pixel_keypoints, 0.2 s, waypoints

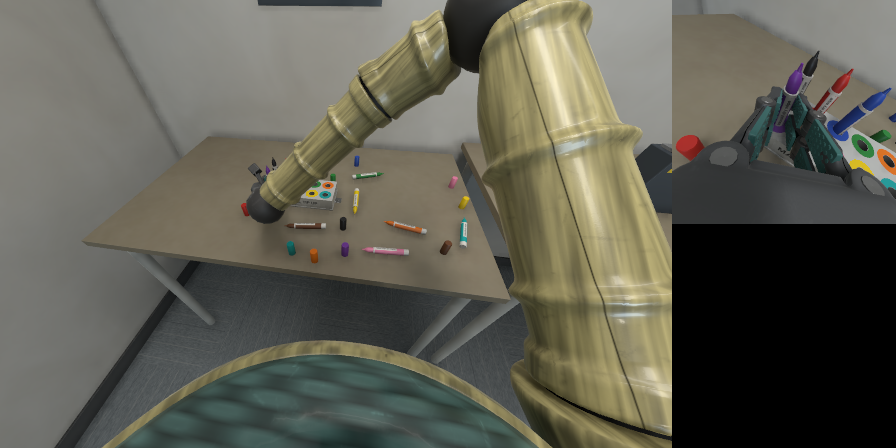R -213 -132 730, -22 -39 90, 97 -18 16, 17. Base. Camera 518, 0 -69 -72

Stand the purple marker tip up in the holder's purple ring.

R432452500426440499442437502 B500500500
